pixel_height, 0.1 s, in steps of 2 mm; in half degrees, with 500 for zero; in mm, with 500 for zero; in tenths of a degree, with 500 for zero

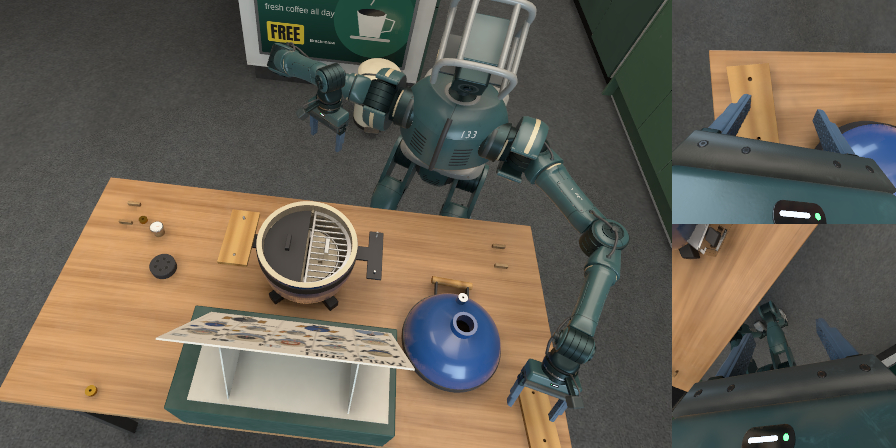R 20 878 884, -1 100 0, -75 -1 66, 85. L 519 1039 193, -16 89 -43, -94 -1 33, 87. Base. Camera 1879, 5 83 56, 100 -5 0

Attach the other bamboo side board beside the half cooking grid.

R325138500 L537398419521485495500 B500500500
